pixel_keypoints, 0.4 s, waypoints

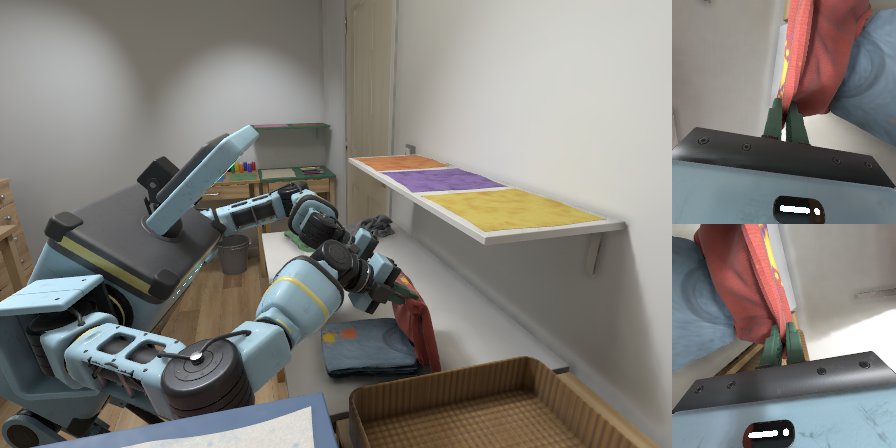R 156 158 808, 82 39 41, 50 -84 -21, 8. L 136 118 932, 86 49 14, -51 84 21, 7. Base. Camera 598, -1 -95 -33

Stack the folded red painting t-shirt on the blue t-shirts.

R476626509517663509523651511 L468573507506616508511608510 B500500500
